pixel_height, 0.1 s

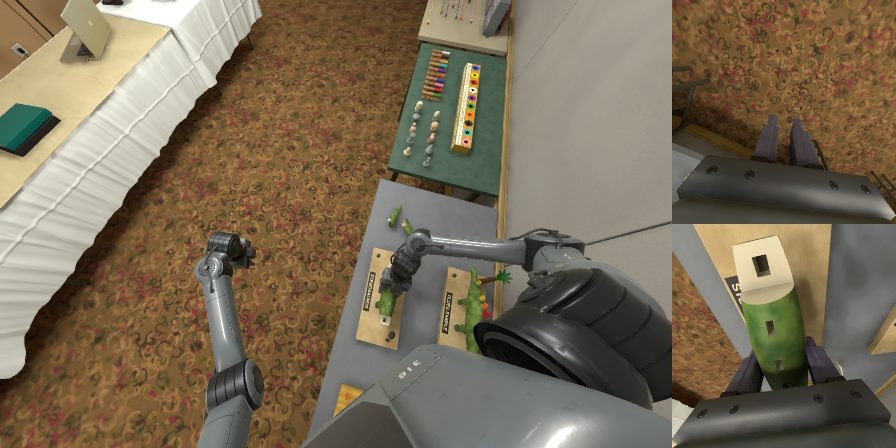R 202 887 71, -8 94 -33, 97 0 -25, 56. L -317 824 177, 0 100 0, -7 0 100, 20. Base. Camera 995, 0 93 36, 100 0 0

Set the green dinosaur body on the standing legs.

R388290107499500500490 L250259171
